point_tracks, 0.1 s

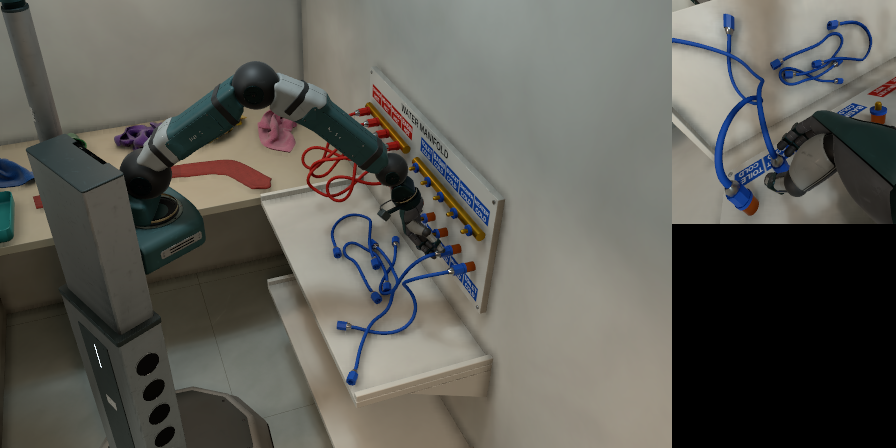R 240 63 1667, 69 72 -7, -14 22 97, 37, tips 15 21 124, 21 74 125, 4 74 126. Base. Camera 2046, 0 -81 -59
0: (400.8, 212.9, 1.676)
1: (439.0, 247.1, 1.639)
2: (432.3, 251.6, 1.695)
3: (0.015, 0.021, 0.124)
4: (0.021, 0.074, 0.125)
5: (0.004, 0.074, 0.126)
base: (0.000, 0.000, 0.000)

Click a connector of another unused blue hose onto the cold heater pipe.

0: (400.7, 212.9, 1.675)
1: (438.7, 247.2, 1.641)
2: (432.5, 251.4, 1.693)
3: (0.015, 0.022, 0.124)
4: (0.021, 0.072, 0.126)
5: (0.004, 0.072, 0.126)
